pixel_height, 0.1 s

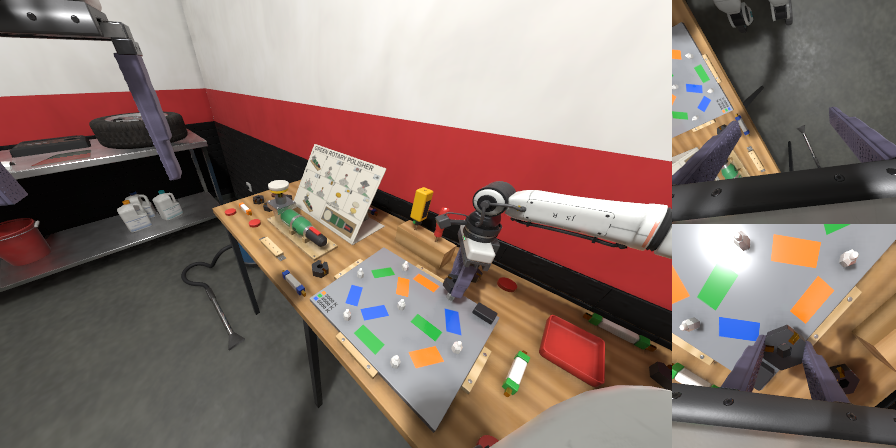R 324 475 407, 0 100 0, 31 0 95, 51. L -258 95 228, 0 100 0, -90 0 -44, 128. Base. Head -26 34. Camera 545, 0 56 83, 100 0 0

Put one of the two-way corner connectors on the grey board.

R454287059500500500490 L096176450 B500500500
